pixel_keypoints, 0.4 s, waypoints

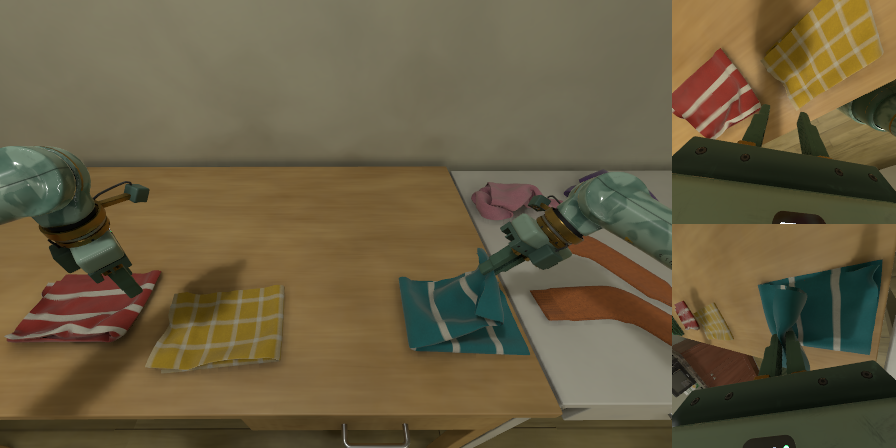R 298 88 571, -54 59 59, 84 39 38, 8. L -351 95 494, -1 71 71, 70 50 -50, 39. Base. Head 0 45. Camera 1409, 0 -71 -71

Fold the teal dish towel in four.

R720537557657578545663584542 L250510501 B500500500 E500500
